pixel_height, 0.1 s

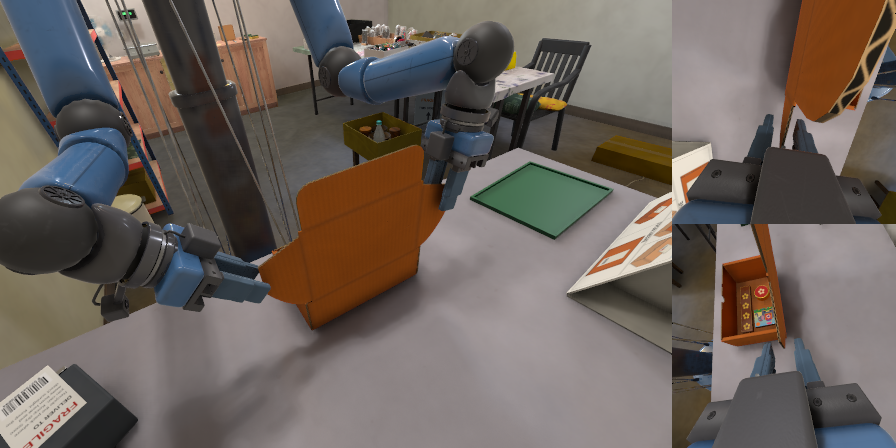R -142 319 293, 58 74 34, 50 1 -86, 30. L 153 319 464, -18 98 -10, -50 0 87, 30. Base. Camera 495, -5 61 79, 100 9 0

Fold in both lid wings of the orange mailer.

R269283159499500501500 L438197176500500500500 B500500500
